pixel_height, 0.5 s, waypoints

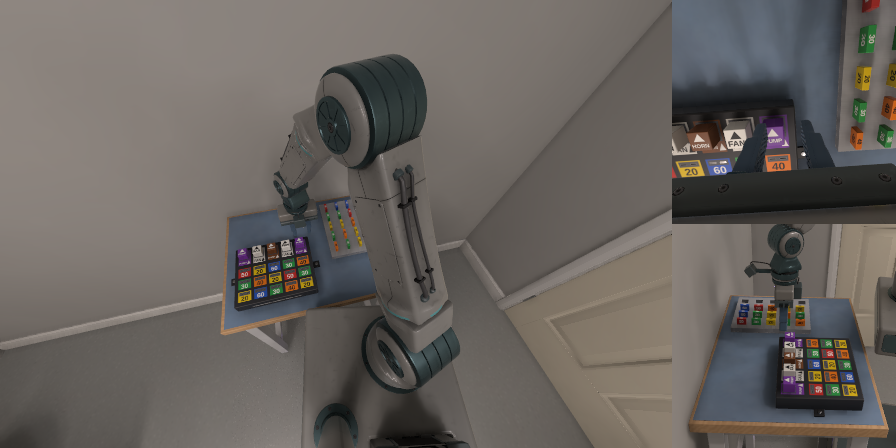R -114 616 423, 0 100 1, 97 0 24, 36. Camera 710, 0 81 59, 100 0 0

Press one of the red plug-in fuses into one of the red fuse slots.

R318204093500501500483
